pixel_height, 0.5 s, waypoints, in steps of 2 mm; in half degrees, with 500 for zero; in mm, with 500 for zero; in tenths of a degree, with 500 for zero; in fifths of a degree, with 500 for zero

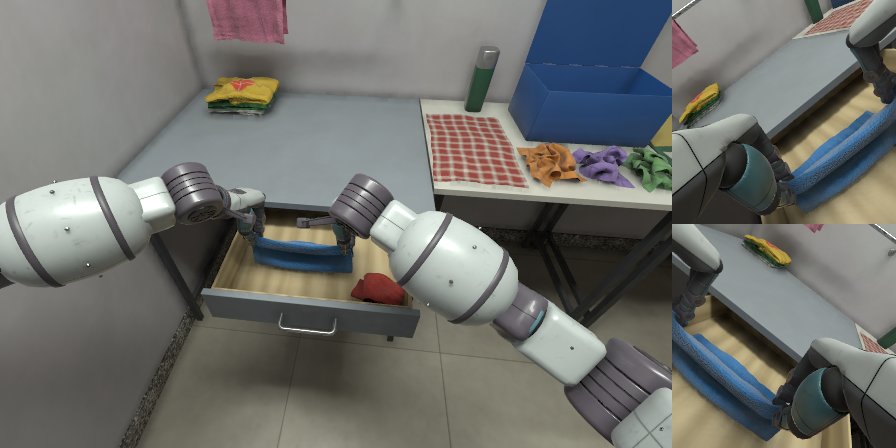R 20 574 519, 1 100 2, -2 -2 100, 0, tips 21 44 154, 31 64 155, 5 62 154. L -197 575 547, 0 100 3, -26 2 -97, 0, tips 21 -42 155, 29 -63 155, 6 -61 154. Base. Head 7 45. Camera 1355, 0 70 71, 100 0 0

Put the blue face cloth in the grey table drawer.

R343247386496500500500t503527490i498484493m501495497 L254238385496501501500t503471490i500517493m501506497
